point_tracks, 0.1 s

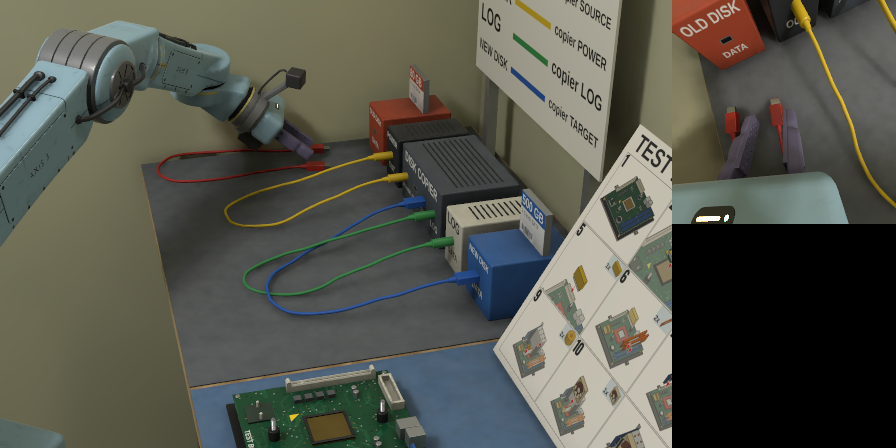R -48 -112 1650, 78 55 30, 1 47 -88, 29. Camera 723, -1 -88 -47
0: (239.4, 102.9, 1.614)
1: (303.7, 142.3, 1.672)
2: (303.3, 155.6, 1.628)

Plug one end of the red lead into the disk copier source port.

0: (245.8, 112.3, 1.622)
1: (309.6, 151.0, 1.680)
2: (309.4, 164.6, 1.637)
